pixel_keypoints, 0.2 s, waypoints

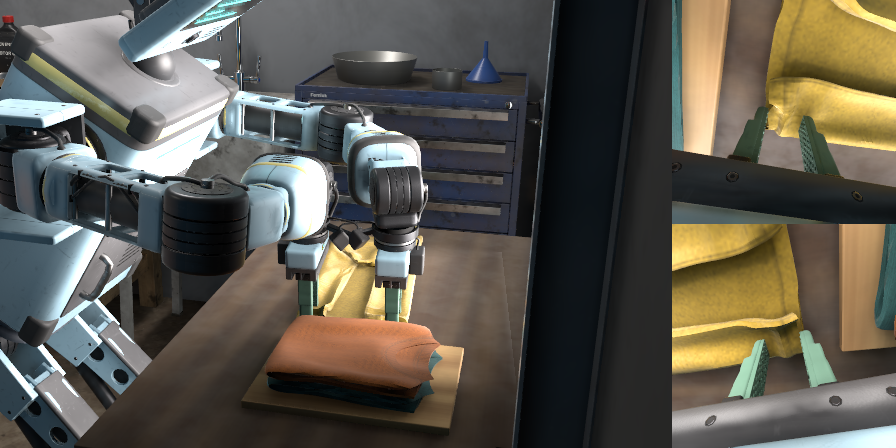R -43 130 1314, 1 91 41, -17 40 -90, 34. L 90 139 1294, 1 91 42, 16 -41 90, 34. Base. Camera 575, 1 -95 -32

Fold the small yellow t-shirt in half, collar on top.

R471519495477604500469633496 L557528496557615500554645496
